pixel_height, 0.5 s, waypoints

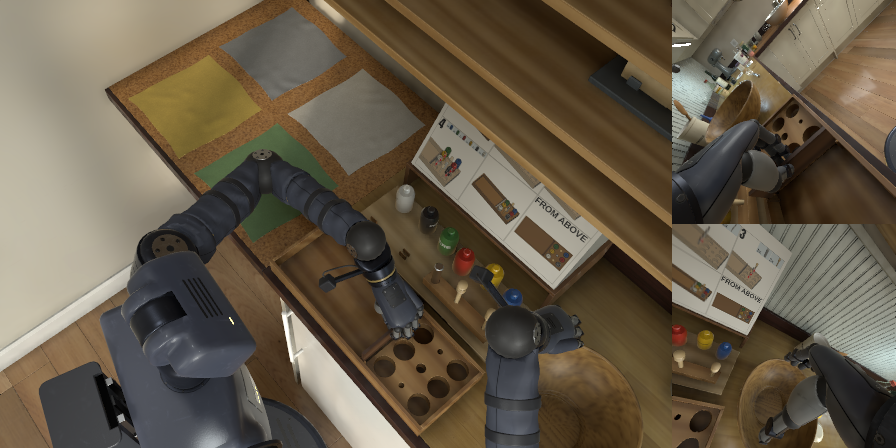R 330 1054 386, 0 100 0, 90 0 44, 96, tips 15 -12 123, 21 106 124, 4 106 125, -13 107 122, -28 104 102. L 116 1250 481, 8 100 -2, -55 6 83, 0, tips 15 -39 124, 22 -54 125, 4 -53 125, -12 -51 121, -27 -50 109. Base. Camera 1332, 0 87 50, 100 0 0

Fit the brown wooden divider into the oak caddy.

R532339278 L393330076500500500500t500471486i498520490m500507496r501507497
